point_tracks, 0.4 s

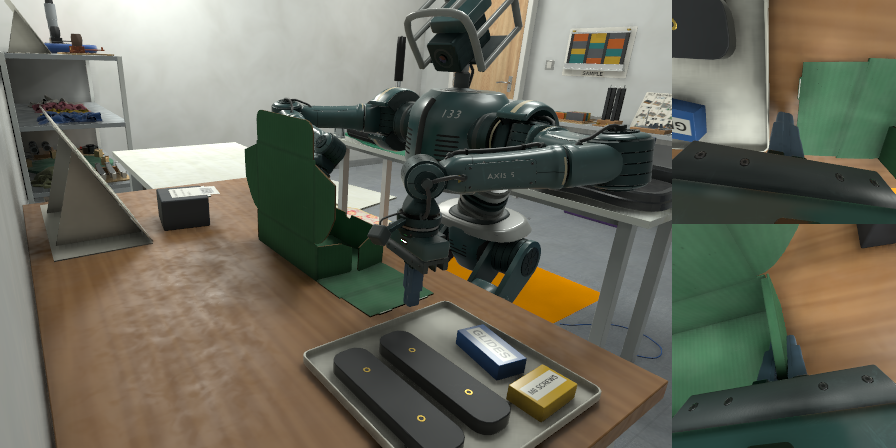R -119 -2 1079, -51 86 -6, -57 -28 77, 10. L 127 124 763, -2 94 35, -40 -33 85, 0. Base. Camera 399, 3 -94 -34
0: (310.5, 179.1, 1.086)
1: (287.8, 223.9, 1.067)
2: (281.8, 220.5, 1.090)
10: (416.8, 230.2, 0.721)
11: (407.3, 293.9, 0.771)
12: (413.8, 299.4, 0.754)
base: (0.000, 0.000, 0.000)

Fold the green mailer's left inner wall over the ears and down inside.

0: (310.5, 183.9, 1.090)
1: (287.8, 228.6, 1.071)
2: (282.2, 225.3, 1.093)
10: (411.3, 234.3, 0.739)
11: (400.6, 296.8, 0.788)
12: (406.8, 302.3, 0.771)
